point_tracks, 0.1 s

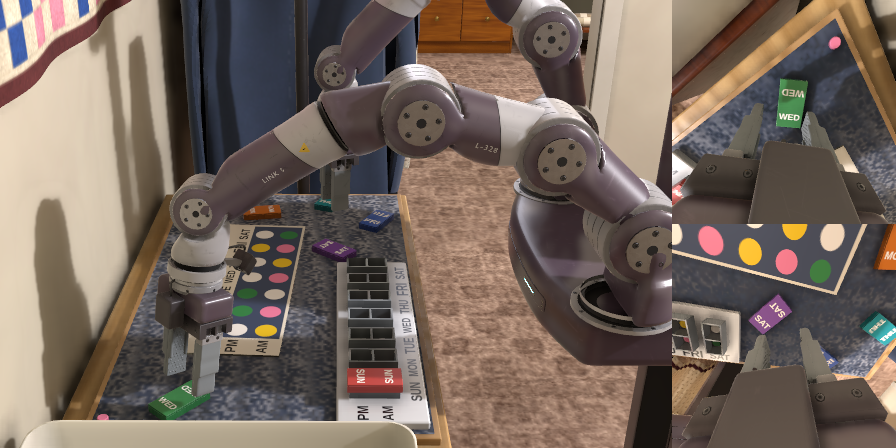R -3 -46 1452, -1 90 43, -36 -40 84, 41. L -185 188 1069, -12 94 31, -69 -31 66, 51. Base. Camera 1466, 0 -90 -43
0: (334.2, 129.4, 1.401)
1: (339.9, 203.1, 1.427)
2: (327.3, 189.7, 1.478)
10: (194.7, 285.1, 1.032)
11: (172.0, 361.2, 1.093)
12: (204.5, 385.2, 1.046)
base: (0.000, 0.000, 0.000)

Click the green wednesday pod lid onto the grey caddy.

0: (334.2, 129.4, 1.401)
1: (340.0, 203.1, 1.427)
2: (327.4, 189.8, 1.478)
10: (184.2, 294.7, 1.040)
11: (158.8, 371.3, 1.096)
12: (193.9, 394.3, 1.053)
